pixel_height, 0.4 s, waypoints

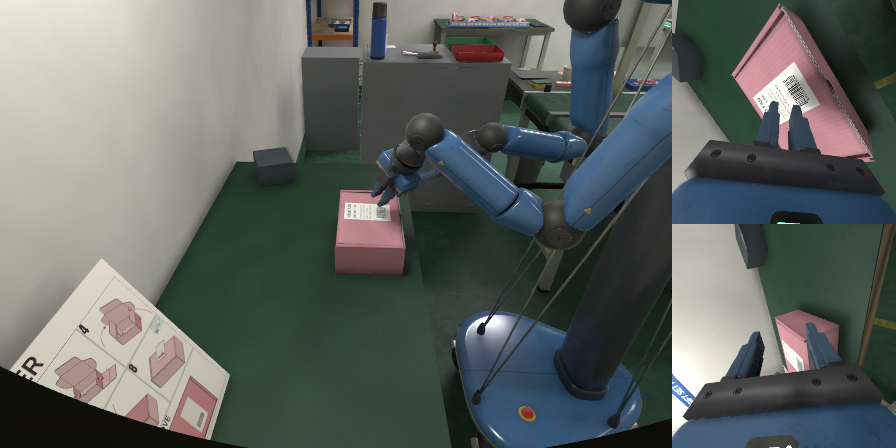R 194 519 1027, -91 42 5, 42 91 -3, 60. L 104 513 871, -31 87 38, 52 49 -70, 18. Base. Camera 648, 0 56 83, 100 1 0

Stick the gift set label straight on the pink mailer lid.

R408168129500501499500 L376196183500500512542 B500499500
